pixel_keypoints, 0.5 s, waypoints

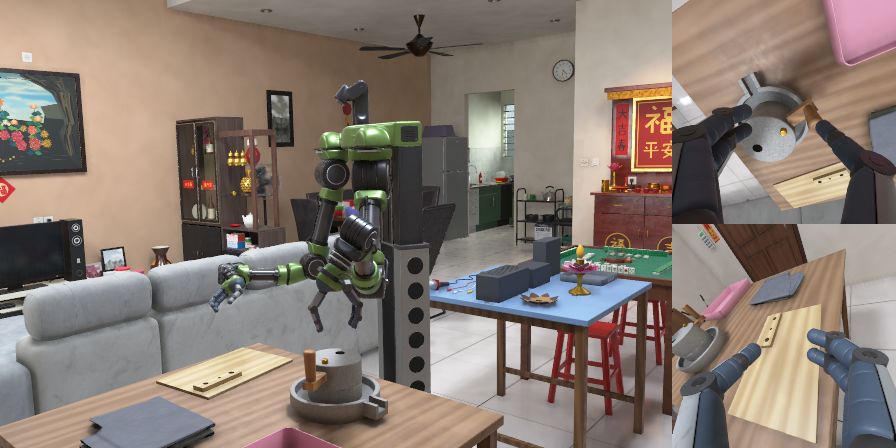R -396 279 2107, -17 48 -86, -86 34 37, 50, tips 0 -34 146, 12 33 147, -12 33 147. L 1 249 1505, 5 99 15, -95 9 -31, 69, tips 0 44 146, 12 -42 146, -12 -43 147. Base. Camera 1502, -3 -99 -12

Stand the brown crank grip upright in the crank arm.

R398588500396612499378623501t500500500i500500500m500500500 L512562491497637488532627494t500500500i500500500m500500500 B500500500
